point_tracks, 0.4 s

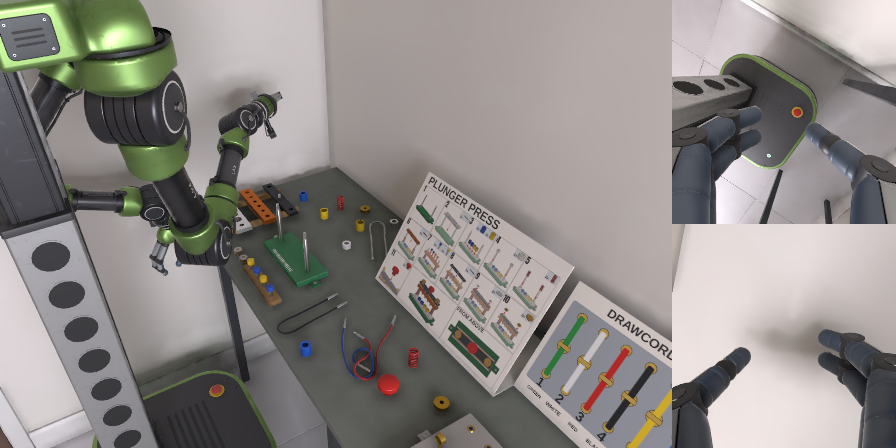R -221 -341 1559, -19 -28 94, -88 48 -3, 62, tips 0 -40 146, 12 39 146, -12 39 146. L -477 119 1576, -17 87 46, 57 -29 77, 40, tips 0 29 146, 12 -28 147, -12 -28 147. Base. Camera 1679, -4 -82 -57
0: (260.2, 107.3, 1.446)
1: (270.4, 97.1, 1.561)
2: (245.2, 110.6, 1.558)
3: (0.000, -0.040, 0.146)
4: (0.012, 0.039, 0.146)
5: (-0.012, 0.039, 0.146)
10: (171.3, 228.2, 1.521)
11: (178.0, 260.8, 1.599)
12: (161.3, 267.9, 1.553)
13: (0.000, 0.029, 0.146)
14: (0.012, -0.028, 0.147)
15: (-0.012, -0.028, 0.147)
base: (0.000, 0.000, 0.000)

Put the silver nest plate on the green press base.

0: (236.9, 133.4, 1.502)
1: (253.9, 151.4, 1.621)
2: (228.3, 161.8, 1.601)
4: (0.012, 0.039, 0.147)
5: (-0.012, 0.039, 0.147)
13: (0.000, 0.029, 0.145)
14: (0.012, -0.028, 0.146)
15: (-0.012, -0.028, 0.146)
